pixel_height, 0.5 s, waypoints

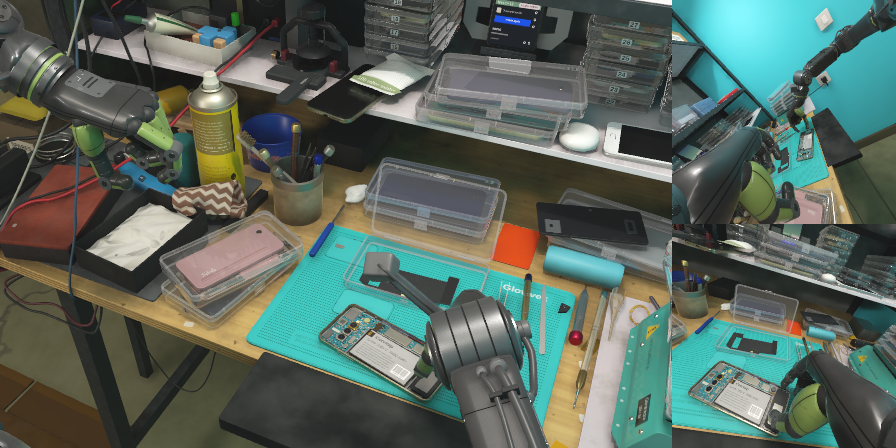R 110 598 512, -27 93 25, 61 -4 79, 21, tips 15 22 125, 15 71 126, 7 44 74, -10 40 66, -22 39 59. L -198 445 610, 32 94 -9, -91 33 23, 20, tips 17 -23 106, 17 -71 108, 6 -44 74, -10 -40 66, -21 -39 60. Camera 642, 0 63 78, 100 0 0

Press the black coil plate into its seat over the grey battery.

R421280061497479500486t501510499i501489499m500500500r500501499l500500499 L150186197500500500501t500500500i500500500m500500500l501500500
